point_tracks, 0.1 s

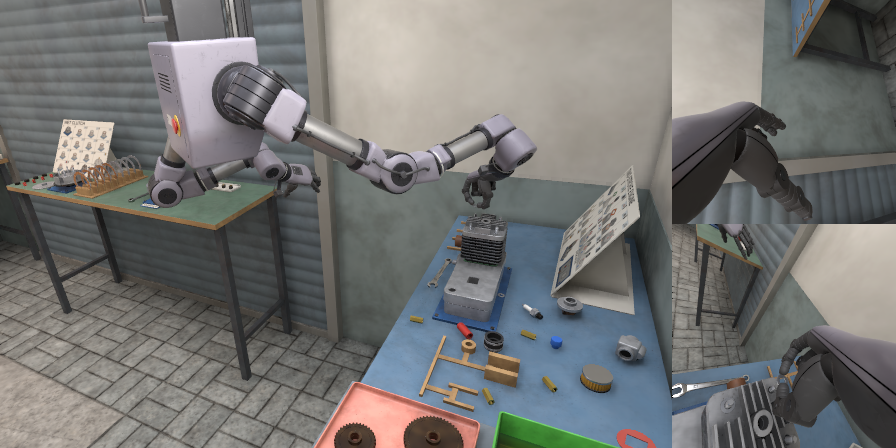R 395 -50 1231, 2 89 45, -32 -42 85, 5, tips 15 31 108, 22 57 110, 5 44 63, -12 42 57, -28 40 51. L -123 -117 1559, -7 39 92, -96 23 -17, 96, tips 15 12 123, 26 -105 124, 5 -106 125, -16 -106 122, -40 -102 103. Base. Camera 707, -6 -91 -42
0: (480.3, 164.8, 1.177)
1: (477.3, 207.0, 1.221)
2: (472.2, 203.6, 1.241)
3: (0.015, 0.031, 0.108)
4: (0.022, 0.057, 0.110)
5: (0.005, 0.044, 0.063)
6: (-0.012, 0.042, 0.057)
7: (-0.028, 0.040, 0.051)
10: (300.6, 173.5, 1.449)
11: (284.8, 193.8, 1.549)
12: (316.3, 186.7, 1.569)
13: (0.015, 0.012, 0.123)
14: (0.026, -0.105, 0.124)
15: (0.005, -0.106, 0.125)
16: (-0.016, -0.106, 0.122)
17: (-0.040, -0.102, 0.103)
base: (0.000, 0.000, 0.000)

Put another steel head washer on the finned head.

0: (480.3, 168.6, 1.190)
1: (477.2, 209.8, 1.235)
2: (473.1, 207.0, 1.253)
3: (0.016, 0.037, 0.106)
4: (0.022, 0.052, 0.107)
5: (0.005, 0.045, 0.063)
6: (-0.011, 0.041, 0.057)
7: (-0.027, 0.040, 0.051)
10: (300.7, 173.6, 1.449)
11: (284.9, 193.9, 1.549)
12: (316.4, 186.8, 1.569)
